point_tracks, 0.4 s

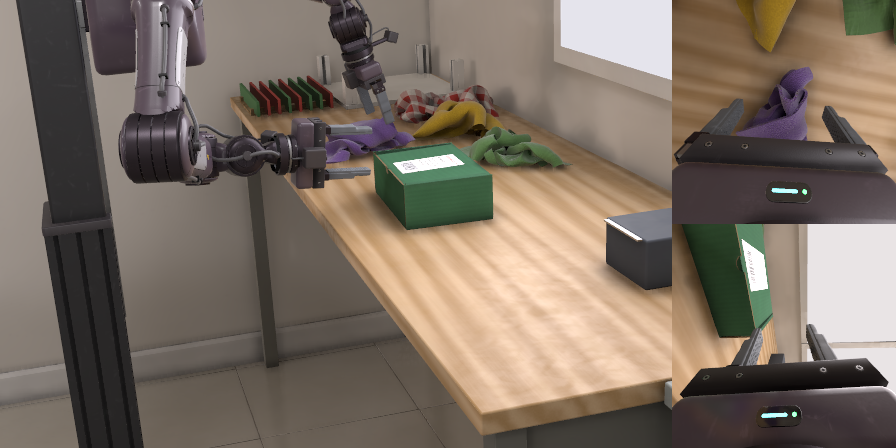R 46 -123 1770, 96 -6 28, 3 -96 -29, 60. L 94 -245 2309, 33 86 38, 32 28 -91, 110. Base. Camera 585, -7 -95 -31
0: (293.3, 152.8, 1.736)
1: (361.4, 172.9, 1.782)
2: (363.1, 126.7, 1.758)
10: (359.9, 61.6, 2.263)
11: (388.3, 117.3, 2.250)
12: (367.3, 106.7, 2.367)
base: (0.000, 0.000, 0.000)

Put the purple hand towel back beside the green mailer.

0: (293.3, 152.8, 1.736)
1: (361.4, 172.9, 1.782)
2: (363.0, 126.7, 1.758)
10: (360.5, 67.6, 2.265)
11: (388.9, 123.3, 2.252)
12: (367.9, 112.4, 2.369)
